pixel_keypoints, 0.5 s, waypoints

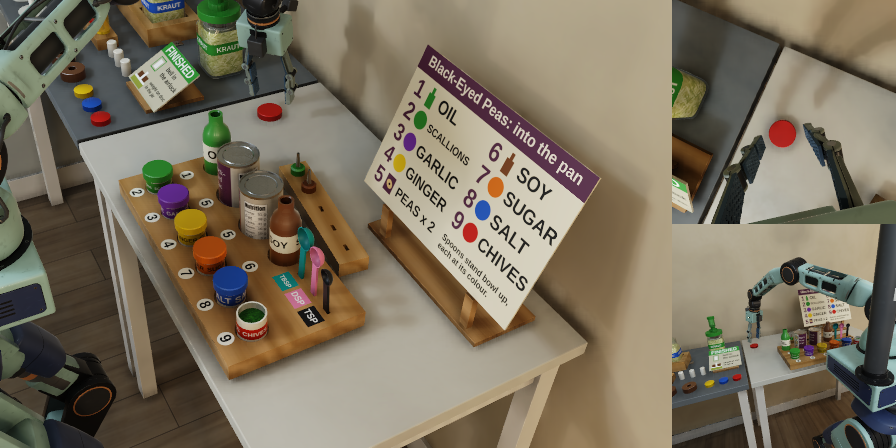R -136 -282 1667, 2 62 79, 94 27 -23, 68. Base. Camera 951, 5 -75 -65

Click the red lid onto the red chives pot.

R428252515414310514452325514 B500500500
